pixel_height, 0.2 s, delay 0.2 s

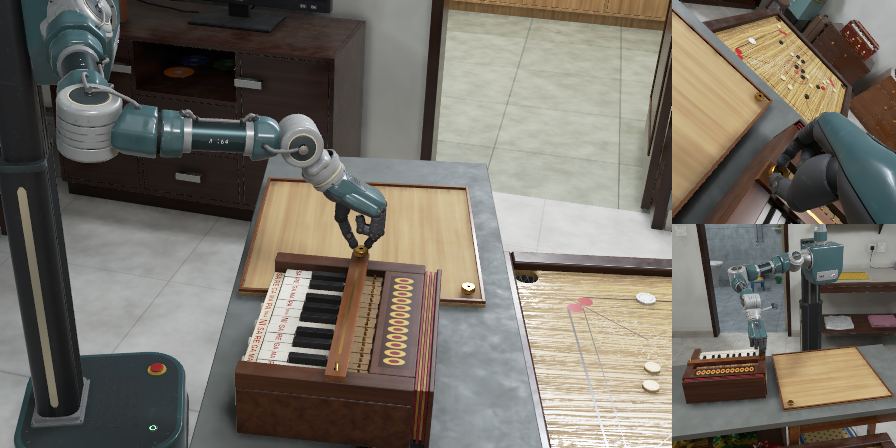R 61 803 1376, 1 100 -1, 100 -1 8, 2, tips 16 36 123, 16 61 124, 6 45 70, -10 42 62, -21 41 56. Base. Camera 960, 1 49 87, 100 -2 0

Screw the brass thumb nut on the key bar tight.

R359243154500500500510t489494501i510506501m500500499r500500500l499500500 B500500500
